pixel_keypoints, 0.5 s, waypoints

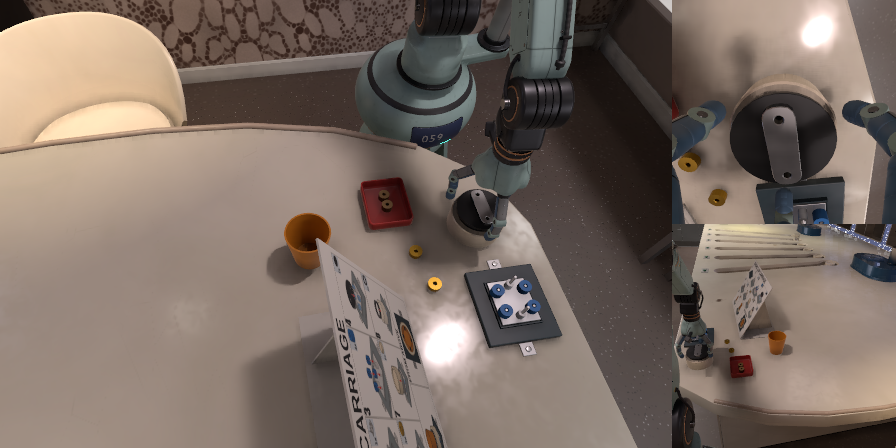R 279 -34 804, -1 54 84, 88 40 -25, 108, tips 0 -62 147, 54 31 147, -54 31 147. Base. Camera 723, 1 -54 -84

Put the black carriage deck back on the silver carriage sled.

R665412505615455502673492506t500506500i495497500m505497500 B500500500
